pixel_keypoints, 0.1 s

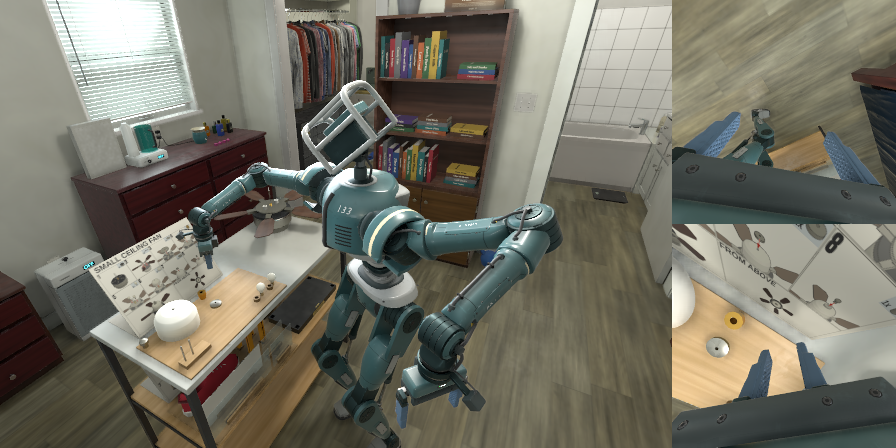R -497 152 1376, -2 84 54, -32 -52 79, 33. L 185 372 701, 3 87 49, -94 19 -29, 110. Base. Camera 906, -4 -87 -49

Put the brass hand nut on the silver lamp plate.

R360534476368578474365566475 L597716500
